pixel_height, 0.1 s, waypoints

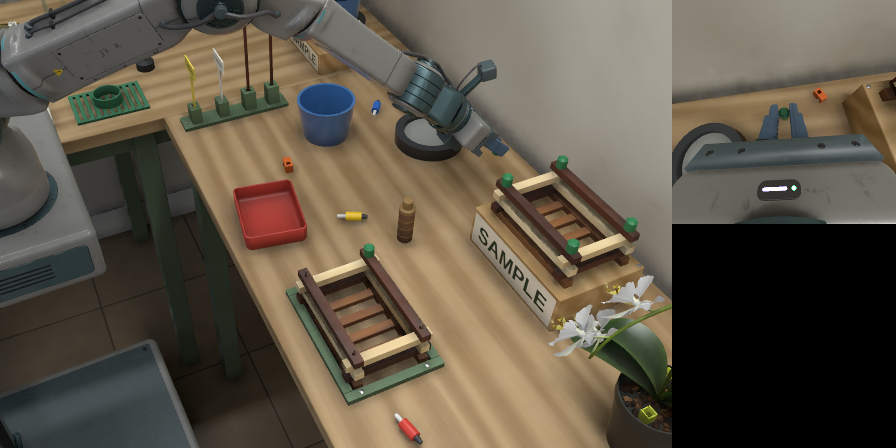R 283 759 994, 70 67 26, 36 -1 -93, 15. Base. Camera 828, 1 69 72, 100 -1 0

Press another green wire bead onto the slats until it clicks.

R458131107501528500485 B499500500
